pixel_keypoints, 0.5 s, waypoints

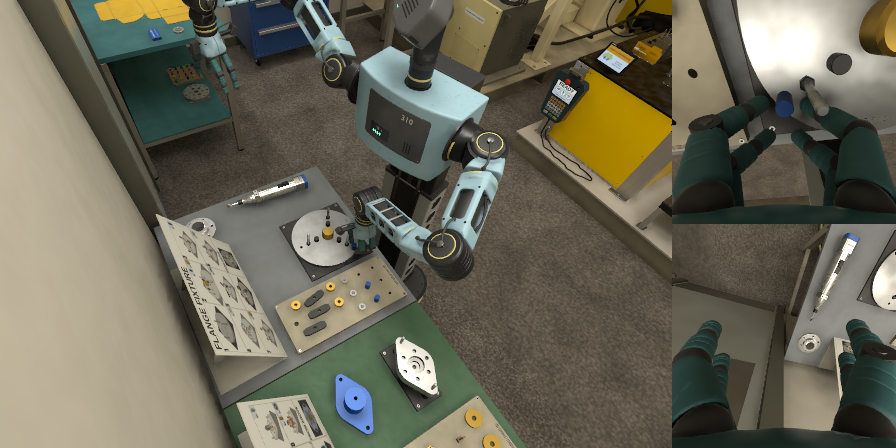R -344 -424 1133, -5 59 81, 72 58 -38, 112, tips 19 -66 131, 19 66 131, -19 66 131, -19 -66 131. L 76 64 1263, -6 59 81, -38 -76 52, 27, tips 18 22 131, 19 -21 131, -19 -16 130, -19 15 130. Base. Camera 1079, 5 -59 -81

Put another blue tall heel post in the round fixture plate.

R372220500367266500395295500 L529481467521507472528528467t500501500i500499500m500495501r500506501 B500500500
